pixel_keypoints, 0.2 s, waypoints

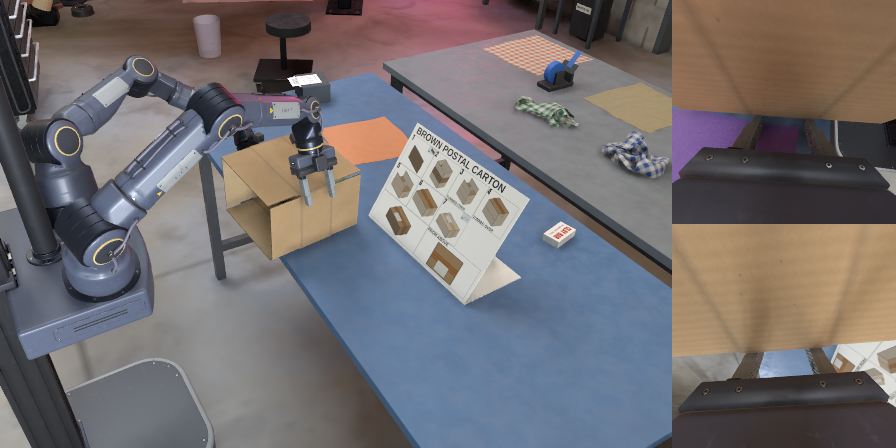R -40 -70 1581, 18 92 36, 83 -34 45, 60. L -213 -102 1875, 37 93 2, -83 34 -44, 60. Base. Camera 1083, 1 -79 -61

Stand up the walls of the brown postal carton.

R469385511466459508492444508 L415393500418455501440443499 B500500500
